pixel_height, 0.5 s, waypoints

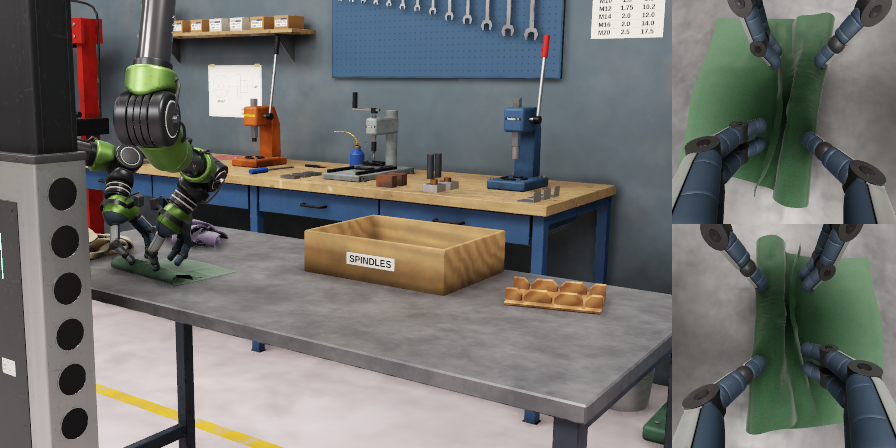R -389 419 1894, -26 90 36, 59 -14 79, 38, tips 0 -29 146, 12 27 147, -12 27 147. L -464 419 1961, 41 90 -15, -59 14 -79, 39, tips 0 29 146, 12 -27 147, -12 -27 147. Base. Camera 458, 0 17 99, 100 0 0

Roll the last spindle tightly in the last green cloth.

R159262036500500500499t500501500i500501500m500500500 L134256036500500500499t500499499i500500500m500500500 B500500500
